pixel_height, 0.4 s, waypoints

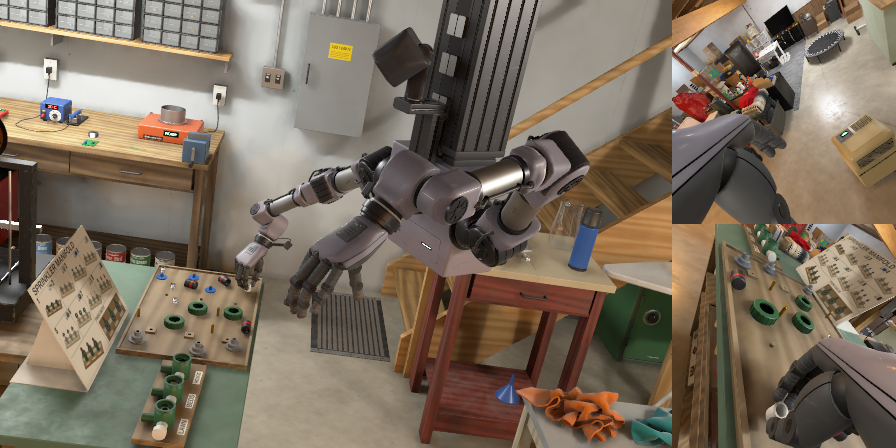R -114 1115 2237, 0 100 0, -63 0 -78, 16, tips 15 30 125, 22 62 125, 5 62 126, -11 40 66, -27 38 59. L 68 513 1023, 0 100 0, 86 0 51, 96, tips 15 12 123, 26 -105 124, 5 -106 125, -16 -106 122, -40 -102 103. Base. Camera 1148, 6 36 93, 99 -16 0

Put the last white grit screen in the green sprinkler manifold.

R248283033500500500484t500510497i500496498m500494497r500500498l500500498 B500500500
